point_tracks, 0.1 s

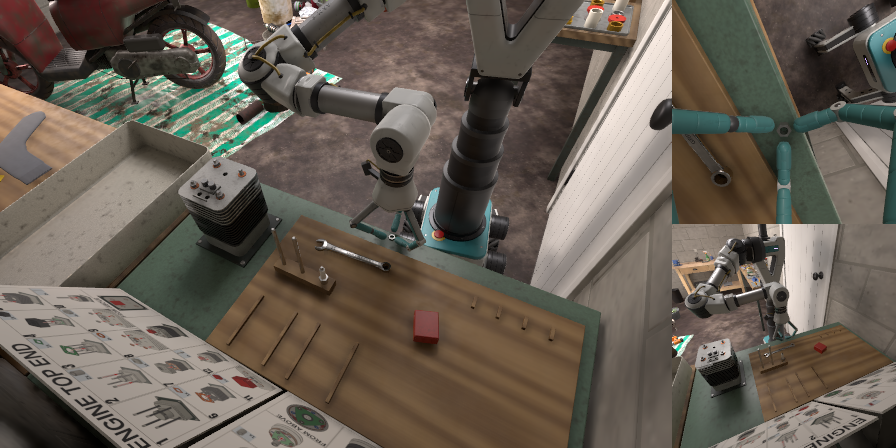R 124 41 825, 7 62 78, 99 -16 3, 22, tips 0 -17 167, 15 9 167, -15 9 167. Base. Camera 662, -7 -62 -78
0: (393.0, 205.9, 0.731)
1: (381.1, 242.7, 0.824)
2: (399.5, 239.7, 0.826)
3: (0.000, -0.017, 0.167)
4: (0.015, 0.009, 0.167)
5: (-0.015, 0.009, 0.167)
base: (0.000, 0.000, 0.000)

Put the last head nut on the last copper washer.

0: (393.0, 206.5, 0.733)
1: (381.2, 243.2, 0.826)
2: (399.5, 240.3, 0.827)
